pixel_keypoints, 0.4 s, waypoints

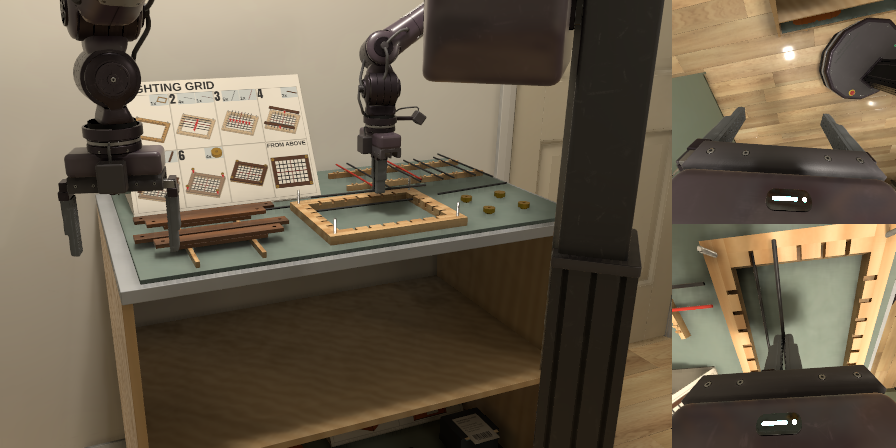R 91 -80 1454, 0 95 32, 37 30 -88, 4. L -267 24 863, 1 95 32, 99 -4 11, 110. Base. Camera 463, 0 -95 -32

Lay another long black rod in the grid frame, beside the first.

R543378506538459504542462508 L281388501342522501238528500 B500500500
